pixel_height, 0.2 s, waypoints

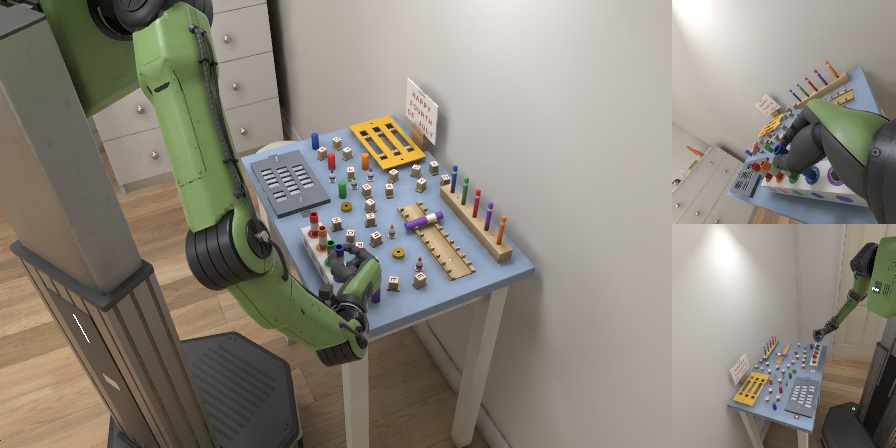R -24 810 779, -46 17 87, 88 1 47, 5, tips 15 32 124, 16 59 126, 7 45 62, -10 43 55. Base. Camera 927, -3 69 73, 100 4 0

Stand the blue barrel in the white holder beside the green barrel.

R341261091500511500495t501515495i502486495m500500500r500499501 B500500500
